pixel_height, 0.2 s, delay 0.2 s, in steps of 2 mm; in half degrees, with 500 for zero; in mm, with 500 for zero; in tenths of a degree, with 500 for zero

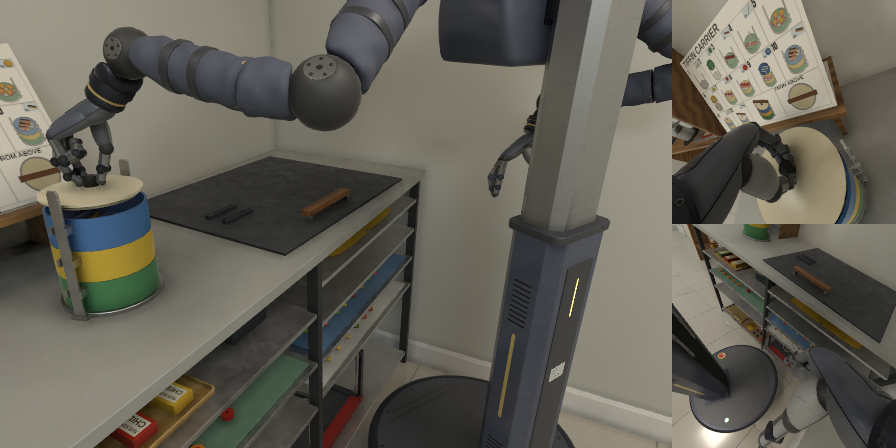R 458 374 1129, 15 92 -36, -97 21 12, 96, tips 15 -12 123, 21 106 124, 4 106 125, -13 107 122, -28 104 102. L -407 236 761, -1 100 1, 100 1 -1, 15, tips 15 -30 124, 24 -59 125, 7 -61 125, -11 -43 56, -22 -42 51. Base. Camera 1253, 0 39 92, 100 0 0

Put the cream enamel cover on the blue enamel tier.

R519187440t500500500i500500500m500500500r500500500l500500500 L090183502500500500485t503478493i498509497m499511495r500500500l501500500 B500500500
